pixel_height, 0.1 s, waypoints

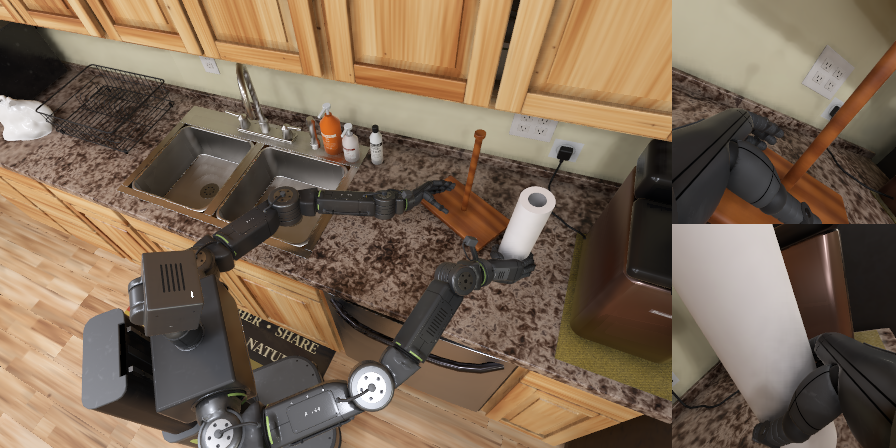R 320 899 501, 42 49 76, 89 -6 -46, 60, tips 13 2 104, 18 75 105, 4 74 105, -10 75 102, -23 70 92. L 213 985 749, 91 28 -32, -34 1 -94, 81, tips 13 10 103, 18 -89 104, 3 -90 105, -11 -91 102, -23 -88 86. Camera 1076, -11 82 57, 99 13 0

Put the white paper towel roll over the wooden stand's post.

R512251178500499500496t499503501i500499500m500499500r500498500l500500500 L455197087497498496500m500500500r500500500l500500500
